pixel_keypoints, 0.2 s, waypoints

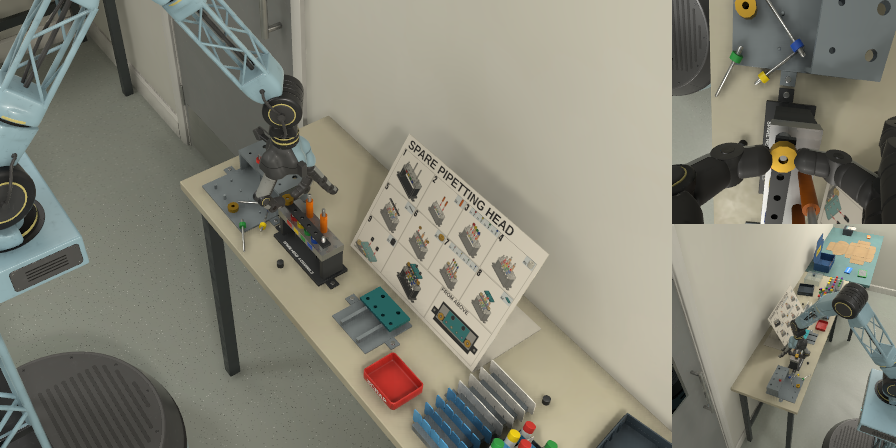R -106 -51 1969, 0 69 72, 78 -45 44, 18, tips 0 -22 157, 30 103 174, 0 19 159, -30 103 174. Base. Camera 1509, 0 -69 -72

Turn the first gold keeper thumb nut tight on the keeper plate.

R449404500447465503456462497t500515493i500506496m500474485r500506496 B500500500
